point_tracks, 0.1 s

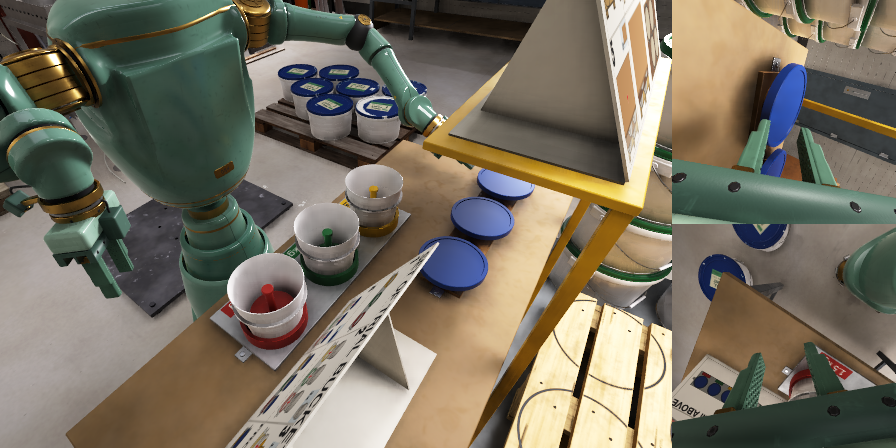R -333 81 542, 5 81 58, -15 -57 81, 46. L 373 -173 955, 74 66 -12, 30 -49 -81, 32. Base. Camera 1432, -4 -73 -68
0: (79.8, 210.1, 0.473)
1: (108.7, 291.4, 0.515)
2: (124.0, 261.6, 0.569)
10: (438.9, 130.7, 0.969)
11: (479.9, 152.3, 0.933)
12: (467.7, 164.8, 0.976)
base: (0.000, 0.000, 0.000)

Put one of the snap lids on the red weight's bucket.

0: (79.8, 210.5, 0.473)
1: (108.7, 291.7, 0.515)
2: (124.0, 261.9, 0.569)
10: (440.7, 139.1, 0.980)
11: (481.2, 160.8, 0.944)
12: (469.1, 172.8, 0.987)
